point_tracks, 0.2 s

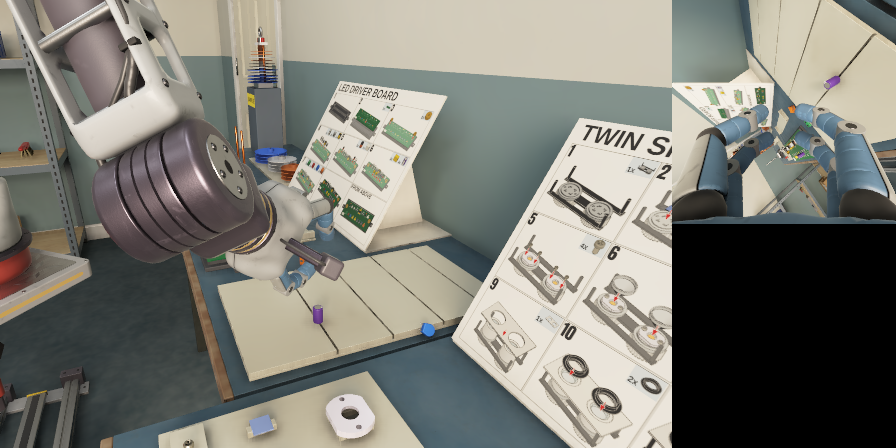R -40 26 530, 26 19 95, -46 89 -5, 29, tips 19 -24 147, 18 21 147, -18 21 147, -18 -21 147. Base. Camera 339, 0 -93 -37
0: (260.1, 226.5, 0.416)
1: (311.1, 226.3, 0.531)
2: (292.3, 262.5, 0.529)
3: (0.019, -0.024, 0.147)
4: (0.018, 0.021, 0.147)
5: (-0.018, 0.021, 0.147)
6: (-0.018, -0.021, 0.147)
base: (0.000, 0.000, 0.000)

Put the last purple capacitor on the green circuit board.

0: (282.7, 206.9, 0.421)
1: (316.2, 233.0, 0.537)
2: (292.6, 259.2, 0.528)
3: (0.019, -0.021, 0.147)
4: (0.018, 0.020, 0.147)
5: (-0.018, 0.020, 0.147)
6: (-0.018, -0.020, 0.147)
